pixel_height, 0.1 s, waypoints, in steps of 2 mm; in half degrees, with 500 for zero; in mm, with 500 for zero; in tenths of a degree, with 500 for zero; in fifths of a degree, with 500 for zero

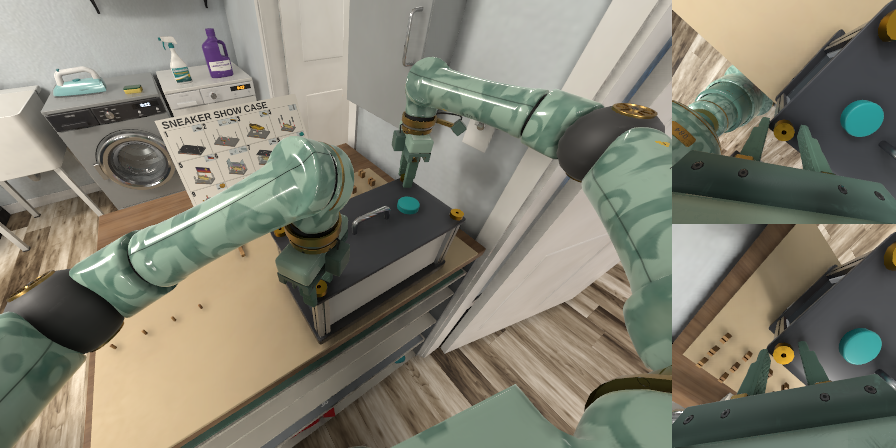R 172 364 535, 0 100 0, 3 0 -100, 40. L -28 363 224, 0 100 0, 46 0 89, 40. Base. Head -20 45. Camera 1418, 0 70 71, 100 0 0

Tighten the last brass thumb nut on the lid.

R405176526500464500499 L318286526500463500499 B500501500 E505500
